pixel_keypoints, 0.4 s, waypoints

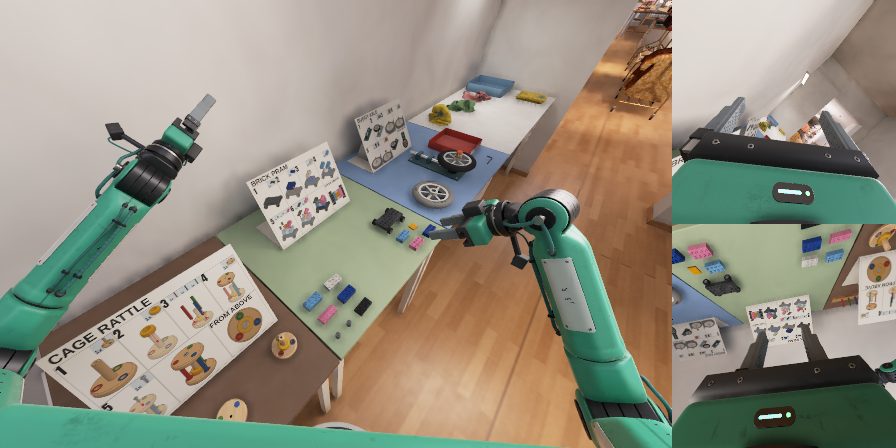R 252 10 603, -54 14 83, -67 52 -52, 50. L -313 -256 582, 31 -85 43, 67 -13 -73, 110. Base. Camera 1603, 0 -70 -71

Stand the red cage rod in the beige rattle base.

R655493500609494500596517500 L357433646397397772365431660 B500500500
